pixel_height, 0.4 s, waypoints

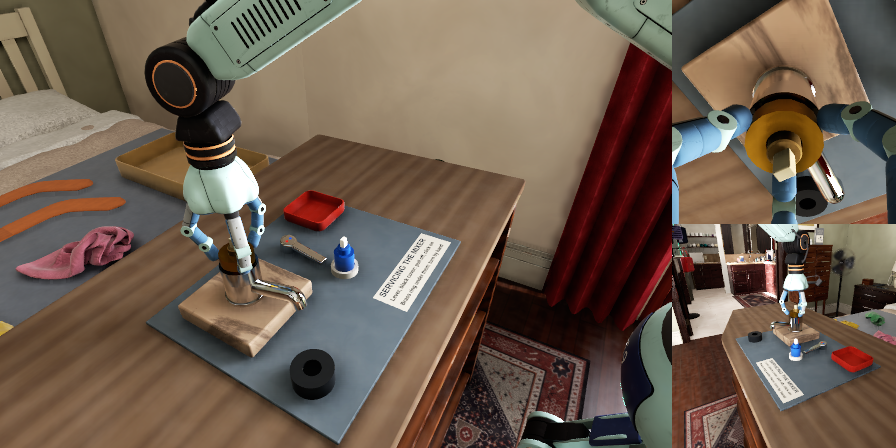R -162 368 453, 0 100 0, 100 0 -4, 50, tips 0 -32 147, 29 17 147, -28 17 147. Base. Camera 487, -2 58 81, 100 4 0

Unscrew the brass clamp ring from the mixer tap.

R235252116500500500480t500525489i469482483m531483483 B499500500
